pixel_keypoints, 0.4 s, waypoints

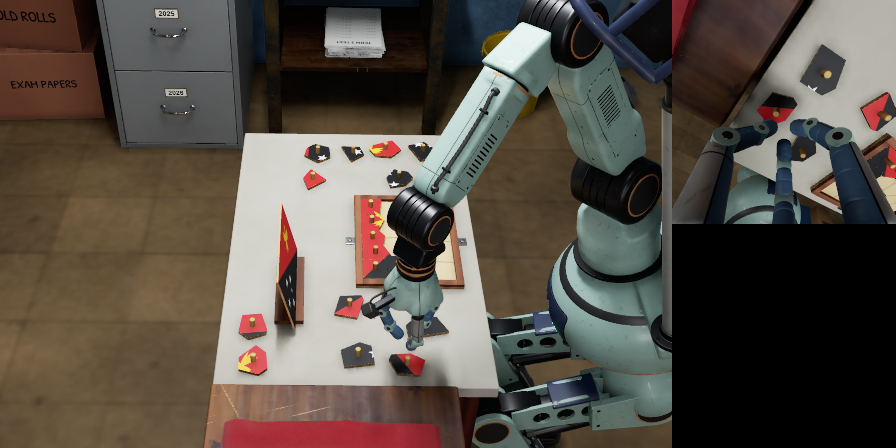R 119 181 1495, -1 75 66, -14 -66 74, 17, tips 0 -17 147, 15 8 146, -14 8 146. Base. Camera 1178, 1 -75 -66

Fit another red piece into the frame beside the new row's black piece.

R577600497575692495569664498t500500500i500500500m500500500 B500500500
